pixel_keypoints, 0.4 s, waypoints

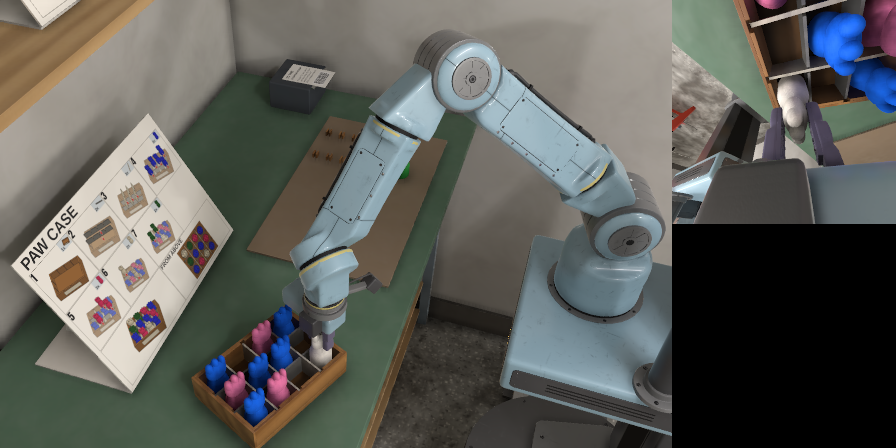R -17 192 1211, 0 73 69, -73 -47 50, 23. Base. Camera 1866, 1 -73 -68

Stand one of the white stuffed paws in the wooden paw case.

R488614514497694514480676511 B500501500
